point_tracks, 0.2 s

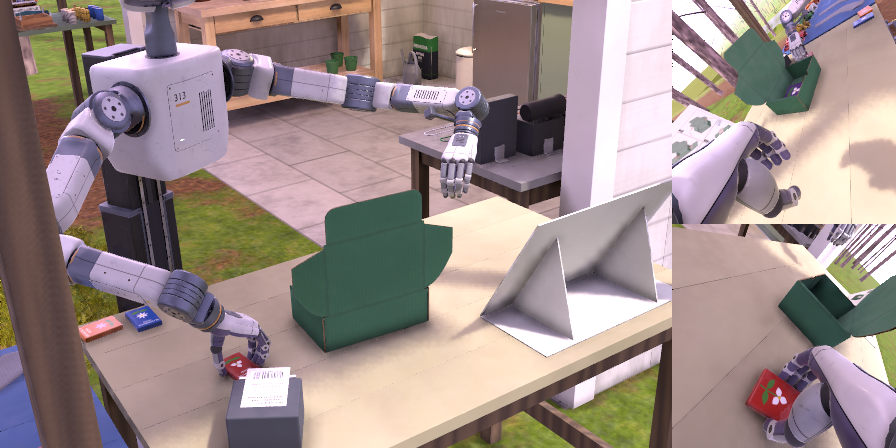R -189 268 1568, 5 91 40, 76 -30 58, 52, tips 15 11 124, 21 78 126, 4 79 125, -12 79 122, -28 72 109. L 280 -83 1966, -1 96 29, 39 -26 88, 36, tips 15 -22 124, 21 -72 125, 4 -73 125, -13 -73 122, -27 -75 109. Base. Camera 880, -5 -91 -40
0: (231.0, 307.1, 1.519)
1: (221.8, 368.6, 1.547)
2: (252.7, 353.6, 1.589)
3: (0.015, 0.011, 0.124)
4: (0.021, 0.078, 0.126)
5: (0.004, 0.079, 0.125)
6: (-0.012, 0.079, 0.122)
7: (-0.028, 0.072, 0.109)
10: (452.4, 140.1, 1.932)
11: (453.1, 186.4, 1.990)
12: (446.9, 191.5, 1.941)
13: (0.015, -0.022, 0.124)
14: (0.021, -0.072, 0.125)
15: (0.004, -0.073, 0.125)
16: (-0.013, -0.073, 0.122)
17: (-0.027, -0.075, 0.109)
base: (0.000, 0.000, 0.000)

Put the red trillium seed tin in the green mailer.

0: (231.0, 307.1, 1.519)
1: (225.6, 366.8, 1.552)
2: (249.1, 355.4, 1.584)
3: (0.016, 0.033, 0.121)
4: (0.021, 0.067, 0.124)
5: (0.004, 0.073, 0.124)
6: (-0.012, 0.076, 0.122)
7: (-0.028, 0.075, 0.109)
10: (452.4, 140.1, 1.931)
11: (453.1, 186.4, 1.990)
12: (446.9, 191.5, 1.941)
13: (0.014, -0.021, 0.124)
14: (0.021, -0.071, 0.126)
